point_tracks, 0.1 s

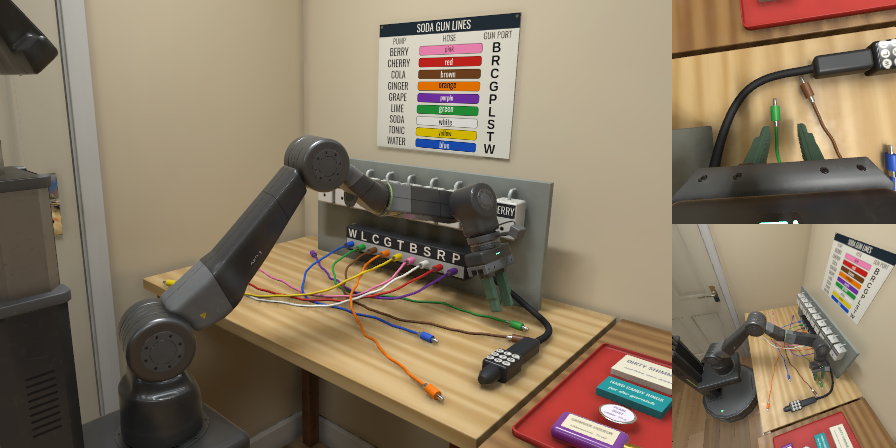R 353 169 1184, 25 97 -3, -72 17 -67, 38. Base. Camera 501, 1 -97 -24
0: (485.7, 247.9, 1.188)
1: (507.3, 298.8, 1.203)
2: (493.3, 305.9, 1.165)
base: (0.000, 0.000, 0.000)

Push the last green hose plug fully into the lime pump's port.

0: (488.4, 248.9, 1.186)
1: (510.3, 299.9, 1.201)
2: (496.0, 307.0, 1.162)
